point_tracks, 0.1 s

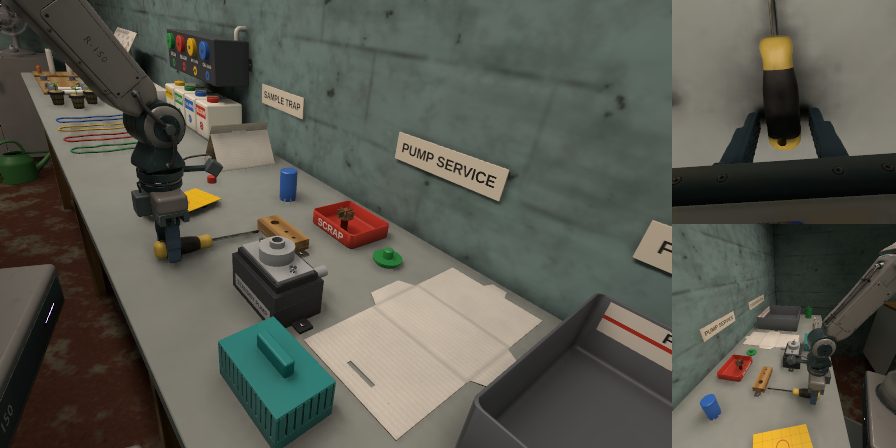R -300 42 686, -10 88 46, 61 42 -67, 49. Base. Camera 400, 10 -88 -46
0: (161.0, 184.5, 0.631)
1: (162.2, 237.9, 0.709)
2: (174.3, 255.7, 0.662)
base: (0.000, 0.000, 0.000)

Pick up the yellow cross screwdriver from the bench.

0: (160.7, 184.6, 0.631)
1: (164.8, 242.2, 0.697)
2: (170.9, 251.1, 0.674)
